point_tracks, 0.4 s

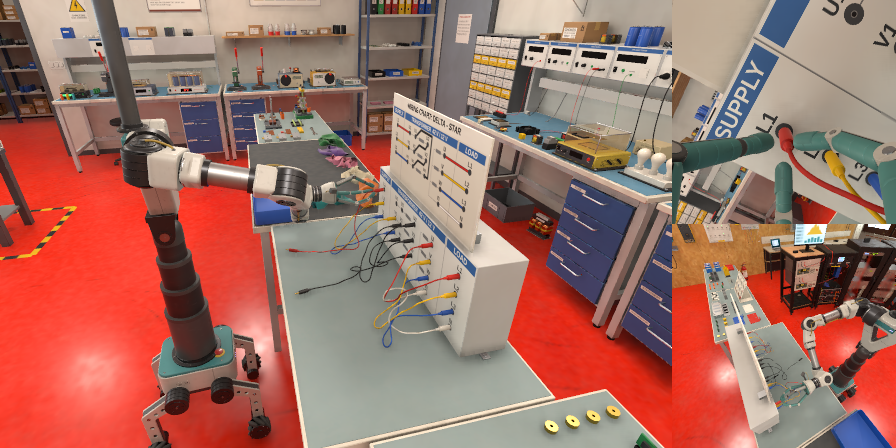R 139 -132 1487, 98 -8 20, -2 88 48, 20, tips 0 -17 199, 14 8 199, -14 8 199. Base. Camera 1619, -1 -88 -48
0: (340.7, 191.3, 1.463)
1: (370.8, 184.5, 1.478)
2: (370.1, 193.9, 1.497)
3: (0.000, -0.017, 0.199)
4: (0.014, 0.008, 0.199)
5: (-0.014, 0.008, 0.199)
base: (0.000, 0.000, 0.000)

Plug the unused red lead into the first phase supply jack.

0: (340.7, 191.4, 1.463)
1: (370.8, 185.7, 1.480)
2: (370.3, 192.9, 1.494)
3: (0.000, -0.013, 0.199)
4: (0.010, 0.006, 0.199)
5: (-0.010, 0.006, 0.199)
